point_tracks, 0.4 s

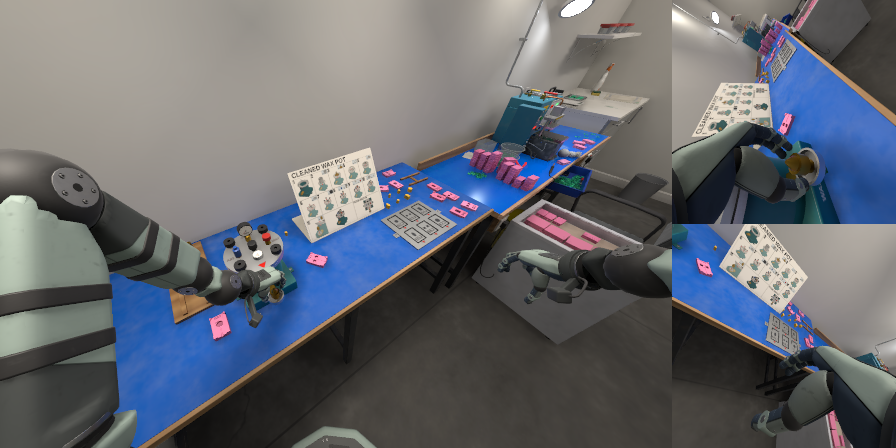R 394 128 489, 1 74 67, -9 -67 74, 65, tips 13 1 105, 20 78 106, 6 78 106, -8 34 56. L -180 192 642, -10 64 77, -60 58 -56, 38, tips 13 -14 105, 20 -65 106, 5 -64 105, -8 -34 55. Base. Camera 1502, 0 -74 -67
0: (550.3, 244.6, 0.408)
1: (529.6, 299.5, 0.458)
2: (502.9, 265.9, 0.520)
3: (0.013, 0.001, 0.105)
4: (0.020, 0.078, 0.106)
5: (0.006, 0.078, 0.106)
6: (-0.008, 0.034, 0.056)
10: (266.4, 270.0, 0.550)
11: (264.3, 297.5, 0.626)
12: (279.4, 282.6, 0.658)
13: (0.013, -0.014, 0.105)
14: (0.020, -0.065, 0.106)
15: (0.005, -0.064, 0.105)
16: (-0.008, -0.034, 0.055)
base: (0.000, 0.000, 0.000)

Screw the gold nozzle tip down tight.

0: (550.2, 244.6, 0.409)
1: (529.6, 299.4, 0.459)
2: (502.9, 265.8, 0.521)
3: (0.013, 0.001, 0.104)
5: (0.005, 0.078, 0.106)
6: (-0.008, 0.034, 0.055)
10: (267.2, 269.2, 0.551)
11: (270.8, 296.2, 0.630)
12: (274.7, 282.3, 0.657)
13: (0.013, -0.021, 0.104)
14: (0.019, -0.059, 0.105)
15: (0.005, -0.060, 0.104)
